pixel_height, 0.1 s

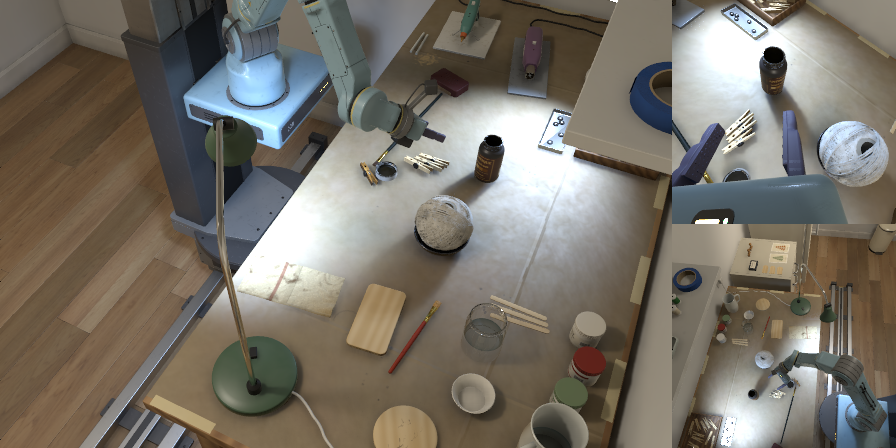R 199 939 1051, 83 54 13, 33 -30 -89, 72. Base. Camera 1100, -1 76 65, 100 2 0

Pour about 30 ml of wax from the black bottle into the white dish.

R458144139526515493500
